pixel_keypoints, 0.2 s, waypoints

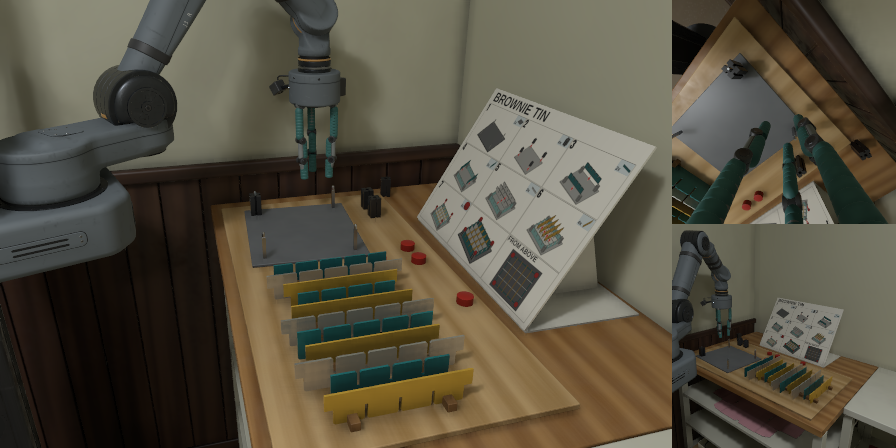R -43 -113 1156, -1 92 40, -23 -39 89, 43. Base. Camera 470, 0 -91 -41

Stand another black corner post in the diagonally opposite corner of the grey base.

R502330506506422507498408507
